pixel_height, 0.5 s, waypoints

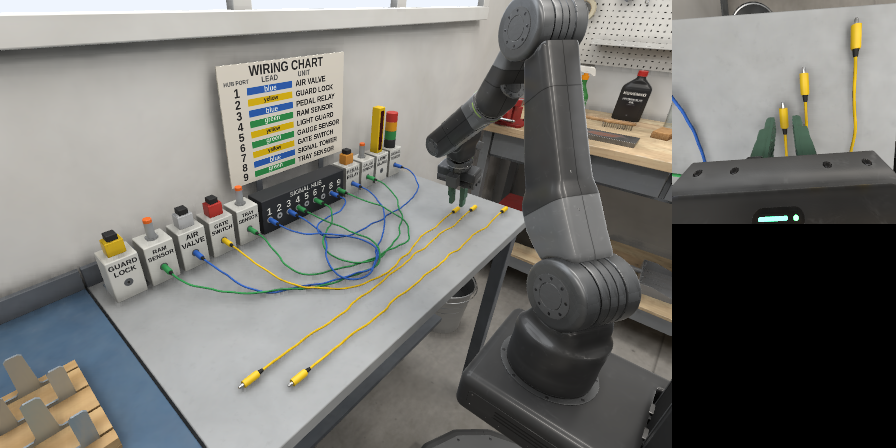R 364 515 1014, 17 97 19, 74 0 -67, 21. Base. Camera 556, 1 51 86, 100 -1 0

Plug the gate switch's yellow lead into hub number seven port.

R455208014500502500500 B500500500
